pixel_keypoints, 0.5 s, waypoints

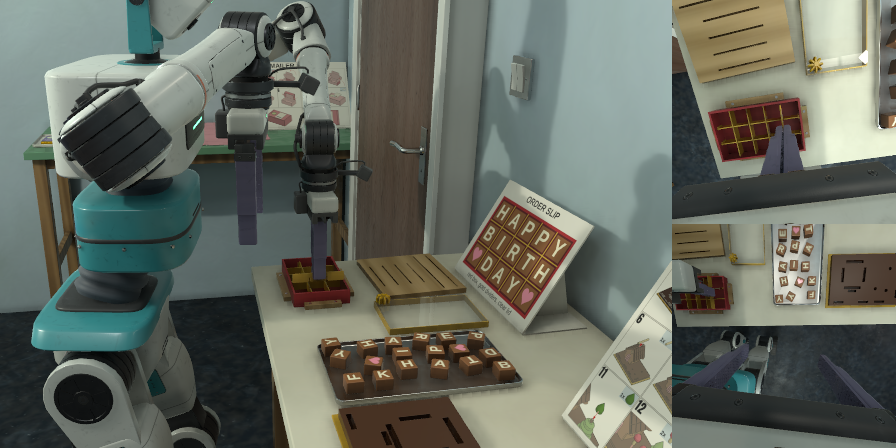R -123 -7 987, -2 94 33, 5 33 -94, 128. L -33 91 1294, -1 94 33, 20 32 -93, 1. Base. Camera 562, 2 -95 -33

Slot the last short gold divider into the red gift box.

R413371500 L483484501484577499481569503 B500500500
